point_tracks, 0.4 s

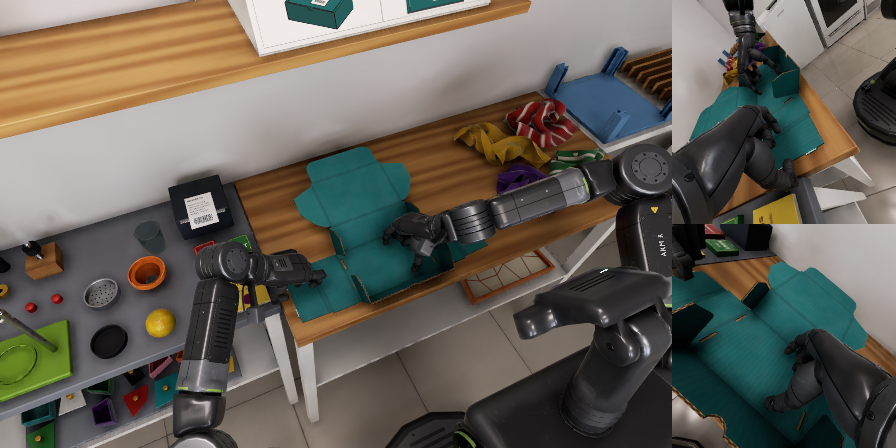R 144 67 965, -15 67 73, -64 -63 44, 53, tips 15 0 124, 15 91 125, 6 44 73, -10 41 65, -21 40 59. L -77 145 892, 7 55 83, -91 38 -18, 28, tips 16 -17 107, 16 -77 107, 6 -44 75, -10 -40 66, -22 -39 60. Base. Camera 833, 1 -59 -81
0: (413.5, 216.5, 0.877)
1: (410.2, 263.1, 0.949)
2: (387.6, 242.1, 0.981)
3: (0.015, 0.000, 0.124)
4: (0.015, 0.091, 0.125)
5: (0.006, 0.044, 0.073)
6: (-0.010, 0.041, 0.065)
7: (-0.021, 0.040, 0.059)
10: (289.3, 265.2, 0.792)
11: (287.7, 297.0, 0.887)
12: (308.9, 287.5, 0.896)
13: (0.016, -0.017, 0.107)
14: (0.016, -0.077, 0.107)
15: (0.006, -0.044, 0.075)
16: (-0.010, -0.040, 0.066)
17: (-0.022, -0.039, 0.060)
base: (0.000, 0.000, 0.000)

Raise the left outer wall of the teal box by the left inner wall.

0: (413.3, 220.5, 0.887)
1: (409.7, 265.9, 0.959)
2: (387.9, 245.4, 0.990)
3: (0.015, 0.002, 0.124)
4: (0.015, 0.091, 0.126)
6: (-0.010, 0.041, 0.064)
10: (291.1, 273.6, 0.820)
11: (288.1, 304.0, 0.914)
12: (308.6, 295.0, 0.924)
13: (0.016, -0.017, 0.106)
16: (-0.010, -0.041, 0.066)
17: (-0.021, -0.039, 0.060)
